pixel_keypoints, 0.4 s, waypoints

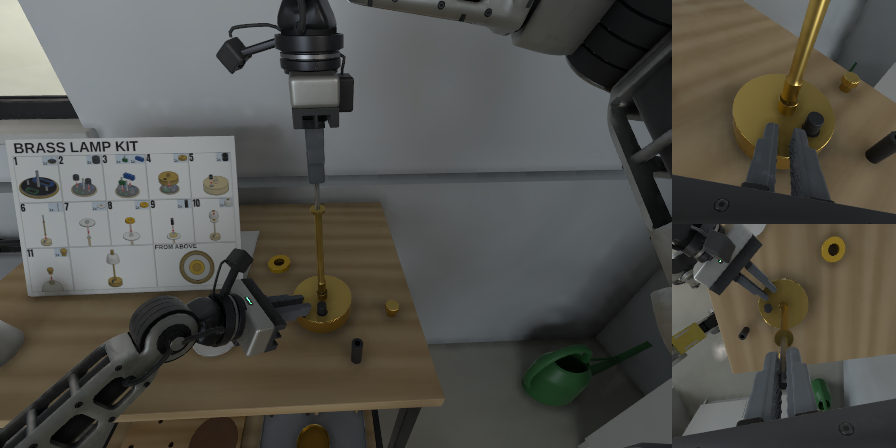R -26 -70 375, 0 81 59, -13 -58 80, 7. L -63 141 488, 67 9 74, 63 46 -62, 12. Base. Head -24 36. Camera 1248, 0 -81 -59

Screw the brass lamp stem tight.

R474269503473425515483418490 L400640511468635510458617510 B500500500
